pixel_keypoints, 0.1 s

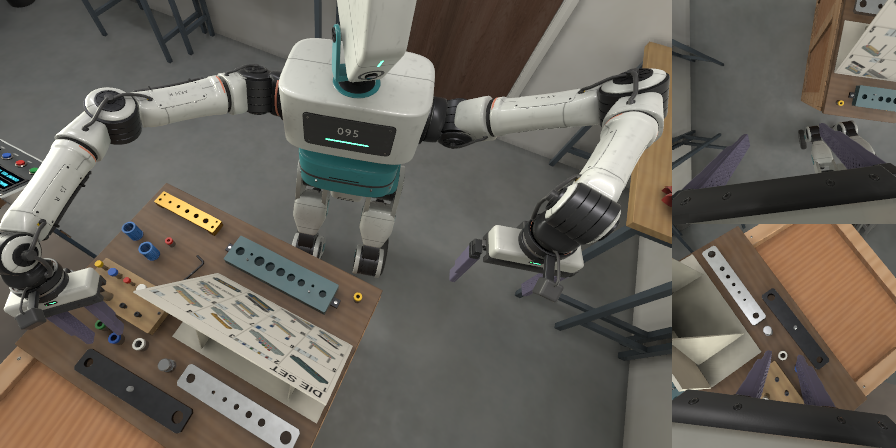R -476 220 689, 5 69 73, -95 27 -18, 45. L 298 110 649, -4 48 88, -98 -19 6, 128. Base. Camera 910, 4 -48 -88

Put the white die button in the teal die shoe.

R248624574297659563265674564 L685547500 B500500500
